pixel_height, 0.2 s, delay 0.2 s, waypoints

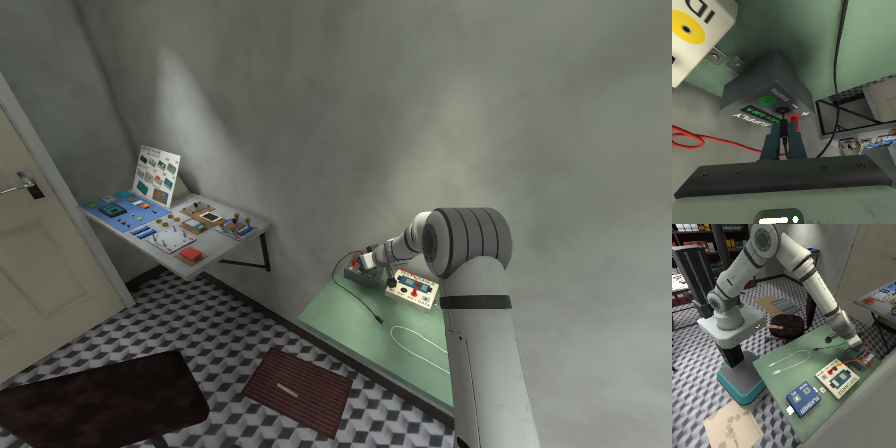R 109 607 721, -33 71 63, -89 0 -46, 10. Base. Camera 696, 1 53 85, 100 -1 0

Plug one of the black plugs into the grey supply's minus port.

R363264073498499501490 B500500500
